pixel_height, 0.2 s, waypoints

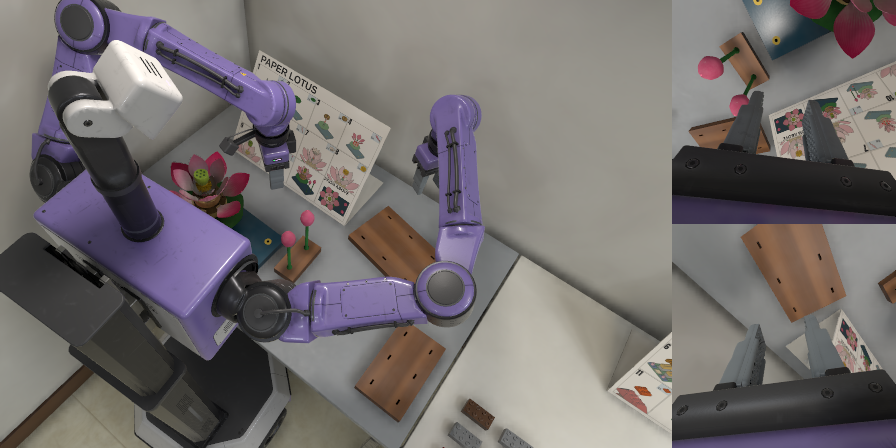R 264 823 621, -1 100 0, -92 0 -39, 42. L -78 814 623, 0 100 1, -28 -1 96, 42. Base. Camera 1085, 6 85 52, 100 -7 0

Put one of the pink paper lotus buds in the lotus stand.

R430184258500498499500 L281205247499554500500 B500500500
